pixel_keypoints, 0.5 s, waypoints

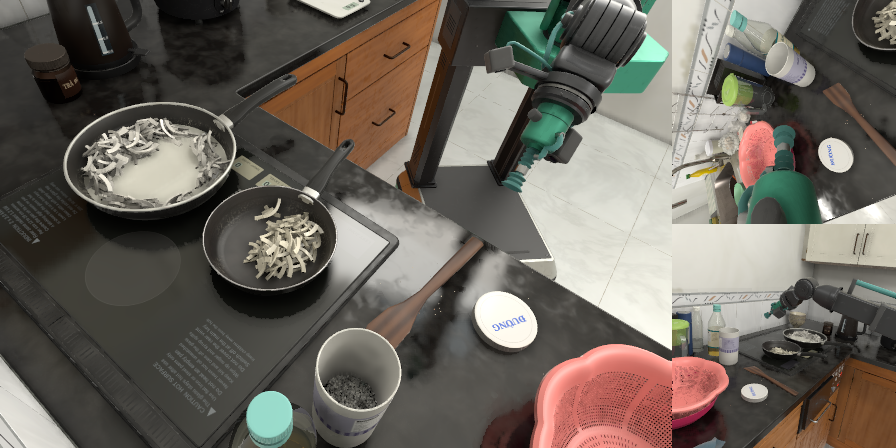R 198 -41 497, -50 87 5, -37 -26 89, 40. Camera 612, 8 -64 -77

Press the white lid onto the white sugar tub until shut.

R734374587702509583686508585
